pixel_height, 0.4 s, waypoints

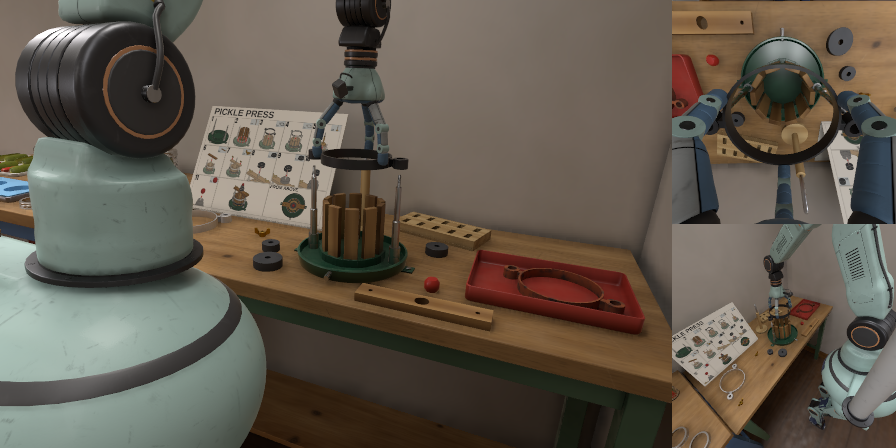R 41 141 843, -1 100 0, -59 -1 81, 130, tips 0 -76 147, 63 37 147, -61 36 147. Base. Camera 366, 1 32 95, 100 -2 0

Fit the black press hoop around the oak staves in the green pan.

R353191144500496499485t500515503i483486503m516487502 B500500500
